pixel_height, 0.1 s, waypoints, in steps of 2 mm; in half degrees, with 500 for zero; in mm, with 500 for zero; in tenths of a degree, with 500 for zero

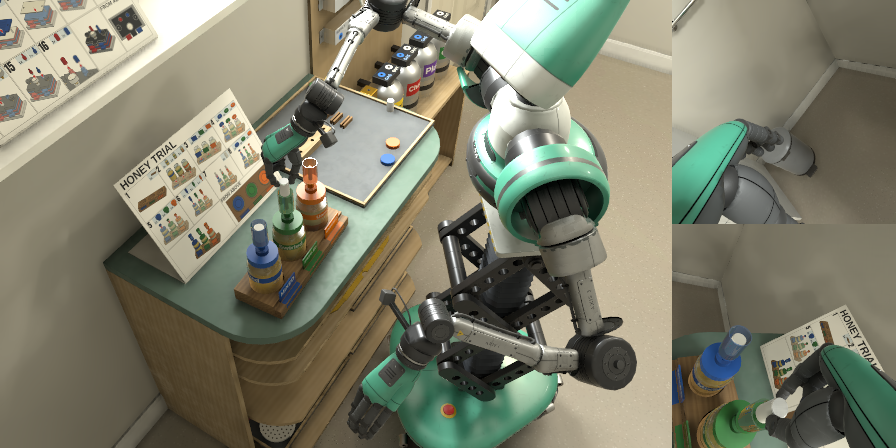R -123 1008 1032, 1 100 0, -96 1 -27, 8, tips 16 29 125, 16 61 126, 7 45 63, -10 42 56, -22 41 51. L 71 1113 550, 1 100 -1, 79 0 61, 96, tips 15 12 123, 21 -106 124, 4 -106 125, -12 -107 122, -28 -104 102. Base. Camera 2083, 0 74 67, 100 1 0

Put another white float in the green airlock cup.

R282184531500500501492t500513496i502487496m500500500r501499500l501499500 L377403485500501500500 B500500500
